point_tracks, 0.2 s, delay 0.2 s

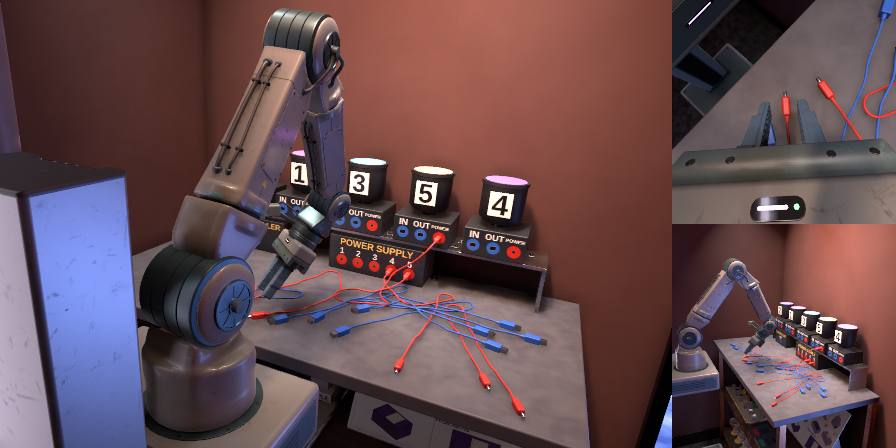R -144 133 988, -58 81 2, -38 -30 87, 30. Base. Camera 502, 6 -95 -30
0: (299.3, 240.4, 0.986)
1: (268.7, 292.6, 0.967)
2: (262.5, 282.6, 1.010)
base: (0.000, 0.000, 0.000)

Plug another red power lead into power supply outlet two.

0: (296.2, 254.6, 0.995)
1: (265.7, 306.5, 0.975)
2: (259.8, 296.0, 1.019)
